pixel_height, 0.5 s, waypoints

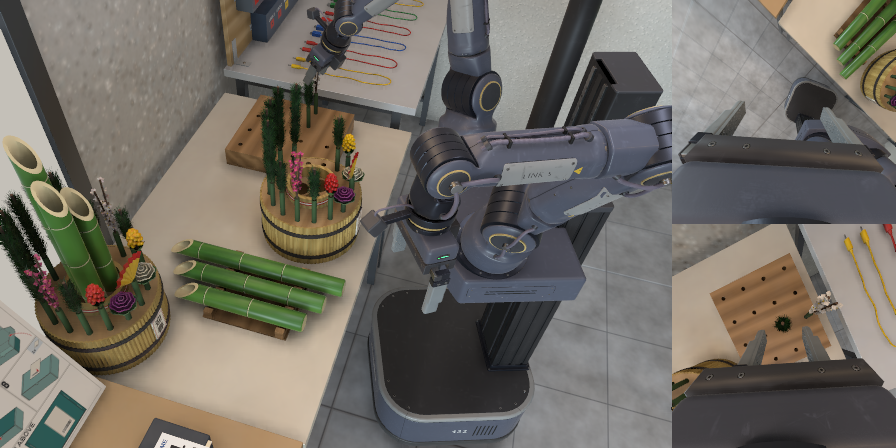R -26 899 1345, -35 90 26, 60 0 80, 52. L 141 709 541, -3 100 -1, -31 0 95, 110. Base. Camera 1142, 2 74 67, 100 -3 0

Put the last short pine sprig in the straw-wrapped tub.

R307085195 L413273433 B500500500
